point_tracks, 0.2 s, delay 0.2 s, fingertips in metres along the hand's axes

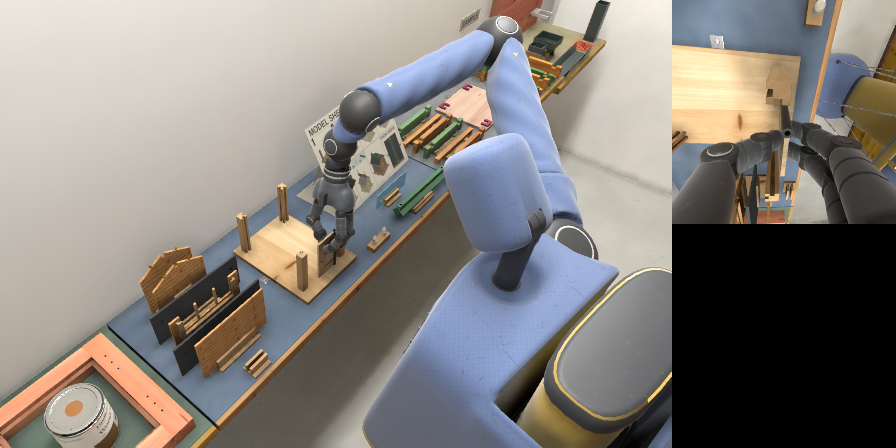R -21 46 1291, -12 86 50, 79 38 -47, 0, tips 0 -12 175, 15 9 177, -15 9 177. Base. Camera 1066, 2 -71 -70
0: (331.9, 199.1, 1.231)
1: (323.3, 240.0, 1.296)
2: (329.6, 243.2, 1.286)
3 thumb: (0.000, -0.012, 0.175)
4 index: (0.015, 0.009, 0.177)
5 middle: (-0.015, 0.009, 0.177)
base: (0.000, 0.000, 0.000)

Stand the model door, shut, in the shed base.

0: (331.9, 201.3, 1.235)
1: (322.2, 241.4, 1.301)
2: (330.3, 245.6, 1.289)
3 thumb: (0.000, -0.016, 0.176)
4 index: (0.015, 0.014, 0.178)
5 middle: (-0.015, 0.014, 0.178)
